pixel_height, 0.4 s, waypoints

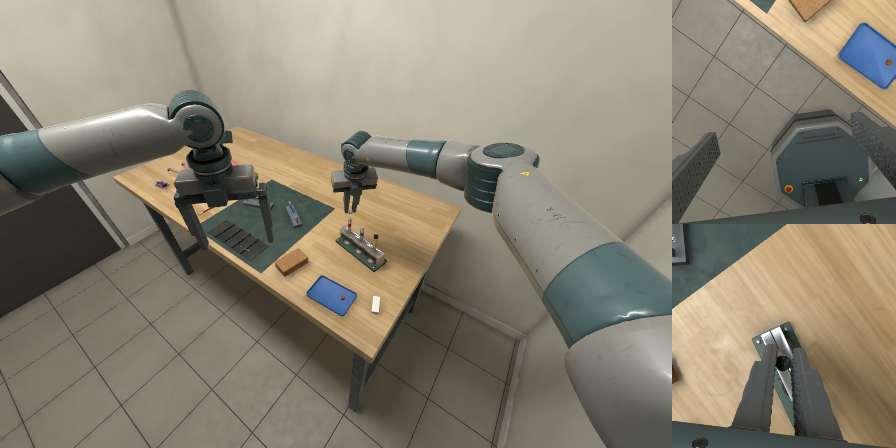R 48 575 711, -4 97 26, 99 0 16, 15. L -213 419 413, 0 100 0, 99 0 16, 128. Camera 741, 0 67 74, 100 0 0

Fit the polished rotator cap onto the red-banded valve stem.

R349211151499500500485 L237238321
